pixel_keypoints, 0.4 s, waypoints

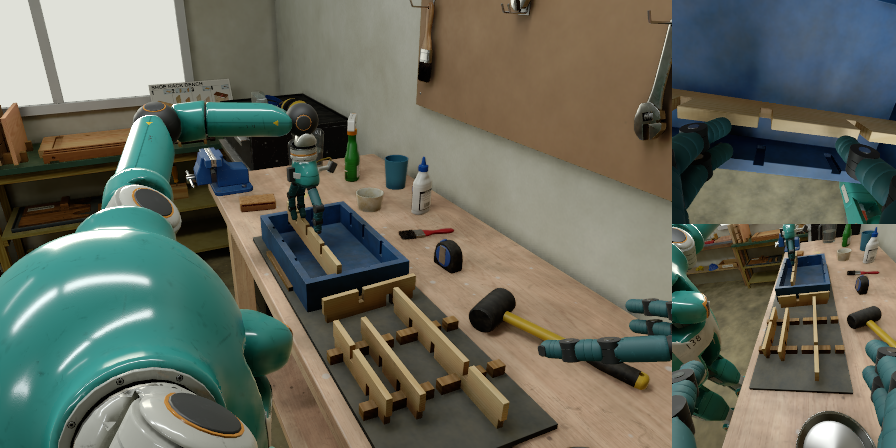R 276 112 530, -48 11 87, 86 -13 49, 126, tips 0 -75 146, 12 74 147, -12 74 147. L -66 -10 1200, 3 92 38, 49 32 -81, 85, tips 0 51 146, 12 -50 147, -12 -50 147. Base. Camera 637, -1 -90 -43

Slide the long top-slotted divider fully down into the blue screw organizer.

R879677500 L469423503483508500462485505t500500500i500500500m500500500 B499500500
